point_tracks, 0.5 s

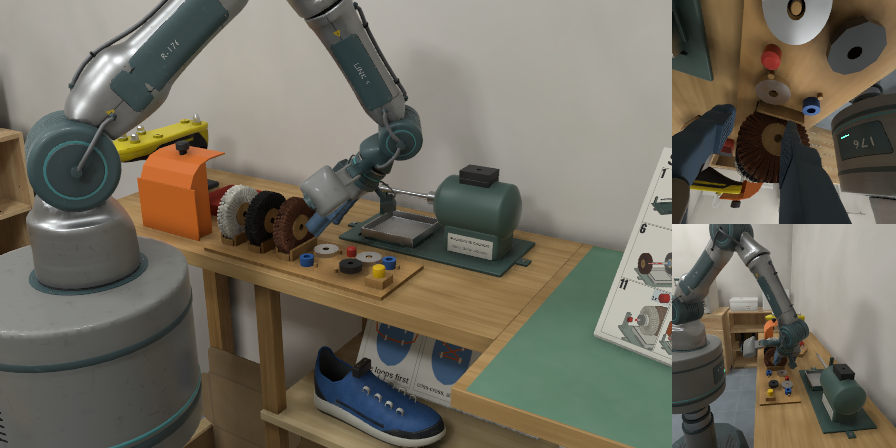R -37 4 1371, -59 65 49, -43 26 -86, 59. Base. Camera 569, -3 -93 -37
0: (353.9, 181.9, 1.313)
1: (324.8, 219.9, 1.405)
2: (305.4, 230.9, 1.337)
base: (0.000, 0.000, 0.000)

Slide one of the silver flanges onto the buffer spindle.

0: (352.8, 189.3, 1.315)
1: (323.1, 226.7, 1.406)
2: (304.2, 238.1, 1.338)
